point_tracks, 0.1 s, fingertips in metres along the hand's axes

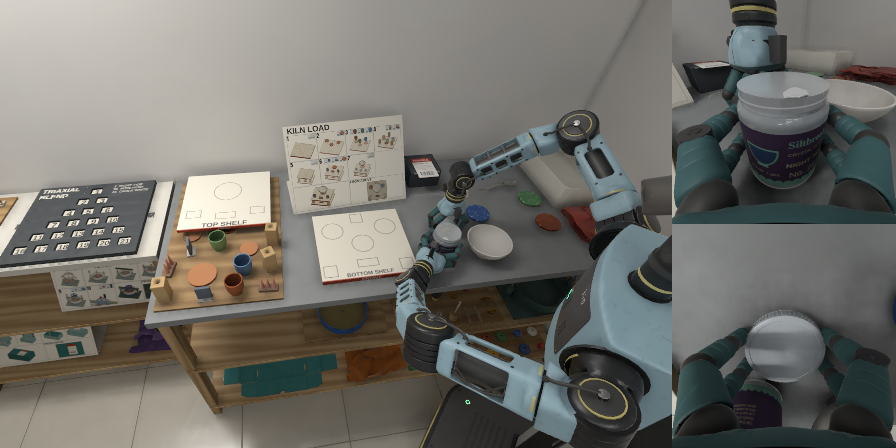R 372 11 1261, -2 70 71, 99 -11 13, 70, tips 19 -42 131, 19 44 131, -19 45 131, -19 -42 131. L 340 61 1161, 61 -49 62, 79 45 -42, 77, tips 19 45 131, 19 -47 131, -19 -47 131, -19 45 131. Base. Camera 918, 2 -70 -72
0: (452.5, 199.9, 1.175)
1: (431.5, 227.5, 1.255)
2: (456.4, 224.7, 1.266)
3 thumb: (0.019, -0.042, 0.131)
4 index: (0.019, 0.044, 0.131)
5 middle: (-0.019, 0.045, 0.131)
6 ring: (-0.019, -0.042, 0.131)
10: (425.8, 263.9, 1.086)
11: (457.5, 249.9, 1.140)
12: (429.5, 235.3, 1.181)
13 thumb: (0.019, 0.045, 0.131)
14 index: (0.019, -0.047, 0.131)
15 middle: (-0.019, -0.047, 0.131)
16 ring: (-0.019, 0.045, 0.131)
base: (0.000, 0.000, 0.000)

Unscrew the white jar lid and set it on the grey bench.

0: (452.5, 200.3, 1.176)
1: (433.4, 227.6, 1.257)
2: (454.3, 225.2, 1.267)
3 thumb: (0.019, -0.035, 0.130)
4 index: (0.019, 0.032, 0.130)
5 middle: (-0.019, 0.033, 0.130)
6 ring: (-0.019, -0.032, 0.130)
10: (425.9, 263.8, 1.086)
11: (455.4, 248.6, 1.144)
12: (431.6, 236.3, 1.178)
13 thumb: (0.019, 0.019, 0.127)
14 index: (0.019, -0.008, 0.124)
15 middle: (-0.019, -0.008, 0.124)
16 ring: (-0.019, 0.007, 0.124)
